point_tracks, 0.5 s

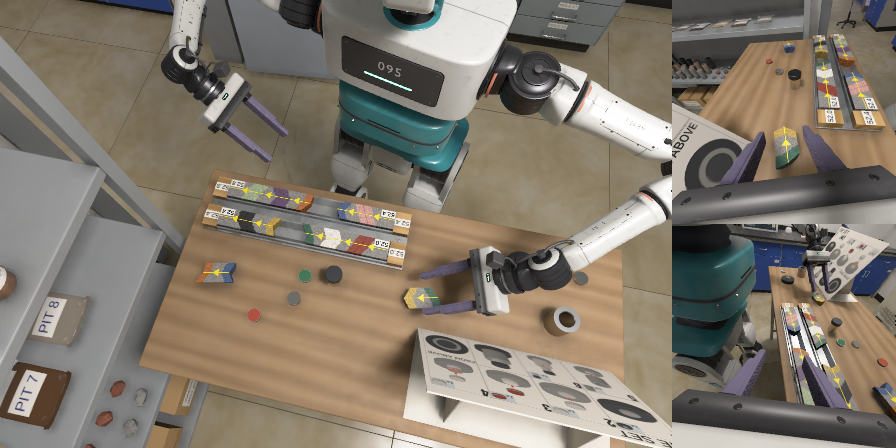R -145 -187 1045, 70 56 44, -44 82 -35, 68. L 202 152 978, -73 27 63, 0 -92 39, 68. Base. Camera 1032, -2 -39 -92
0: (232.0, 108.5, 0.993)
1: (282.1, 129.1, 1.061)
2: (263.6, 157.7, 1.030)
10: (478.0, 282.0, 0.903)
11: (425.3, 272.8, 0.995)
12: (428.7, 312.2, 0.961)
base: (0.000, 0.000, 0.000)

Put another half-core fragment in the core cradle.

0: (230.5, 103.9, 1.018)
1: (279.6, 124.6, 1.086)
2: (260.9, 152.4, 1.056)
10: (478.0, 282.1, 0.903)
11: (425.3, 272.9, 0.996)
12: (428.7, 312.3, 0.961)
